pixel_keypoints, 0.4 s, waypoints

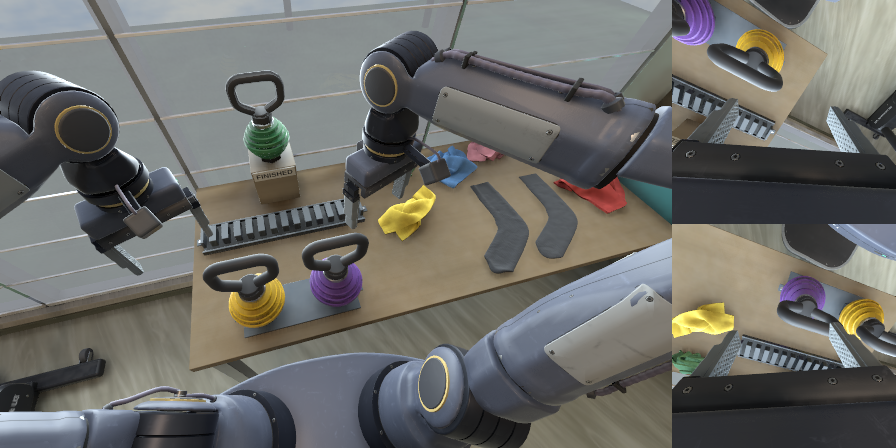R 69 -33 495, -1 60 80, -78 49 -38, 100. L -255 35 443, 0 60 80, -78 50 -37, 100. Base. Camera 756, 0 -60 -80

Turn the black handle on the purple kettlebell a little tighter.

R551385497565446497514495498 L288454495294564496371503496 B500500500
